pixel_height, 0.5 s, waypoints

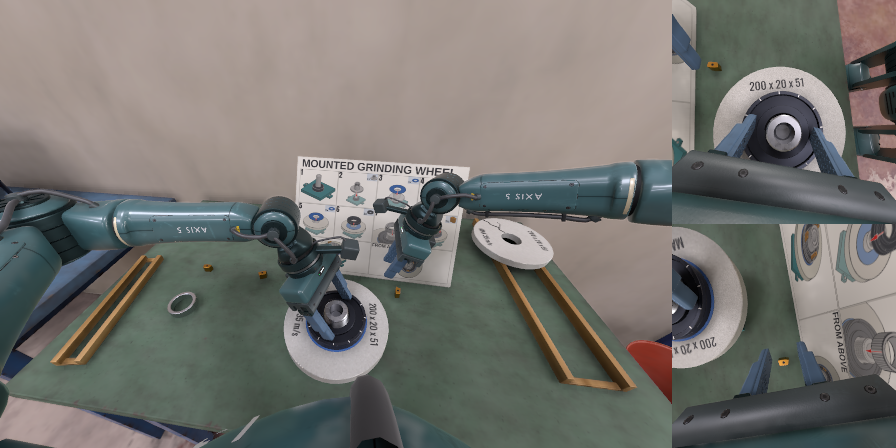R 124 404 354, -29 95 5, 13 -1 99, 36. L 1 393 231, 41 90 -16, -40 2 -92, 75. Base. Camera 497, 0 62 78, 100 0 0

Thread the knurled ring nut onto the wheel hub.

R386269092472556503558 L313298134496482508500 B500500500
